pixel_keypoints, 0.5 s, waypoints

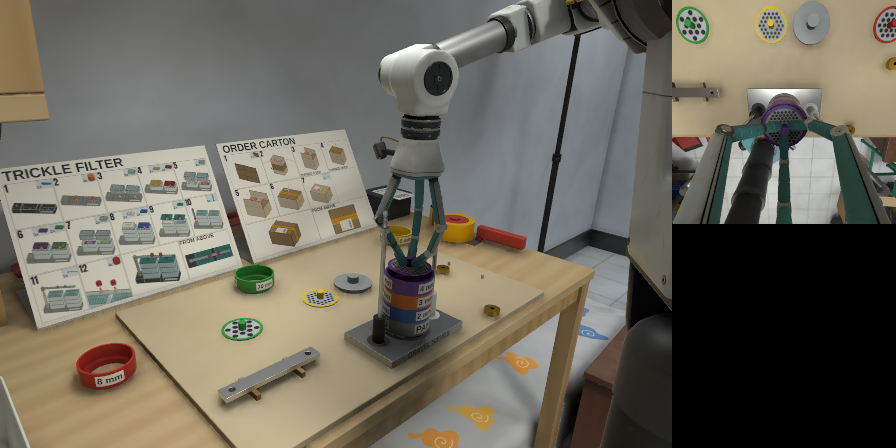R 123 58 813, -2 94 33, 98 -5 20, 10, tips 0 -11 199, 10 6 199, -9 6 199. Base. Camera 1301, 2 -94 -33

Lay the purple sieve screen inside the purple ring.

R577472511566574512578573510t500504499i493496497m506496498 B500500500
